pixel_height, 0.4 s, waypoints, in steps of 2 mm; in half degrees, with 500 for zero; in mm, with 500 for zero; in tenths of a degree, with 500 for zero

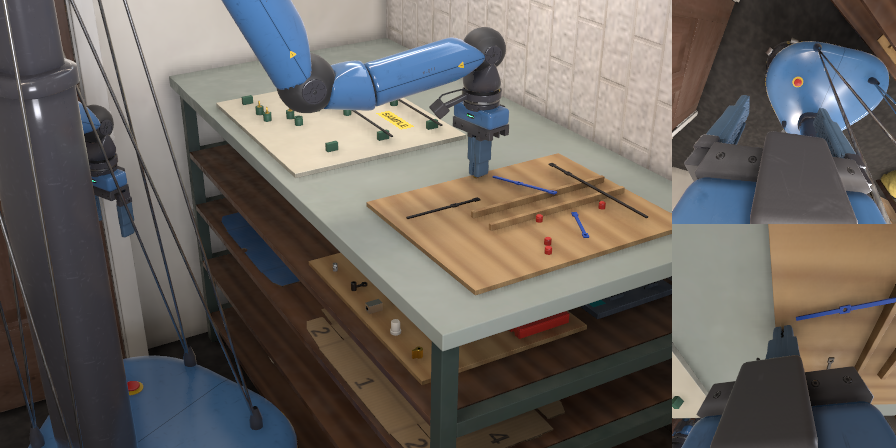R 236 702 1548, 0 100 0, 59 0 -81, 2. L -504 880 1722, 0 100 0, 79 0 -62, 94. Base. Camera 1508, -2 46 89, 100 4 0

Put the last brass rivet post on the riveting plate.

R477158412500500500498 L110222314 B500500500
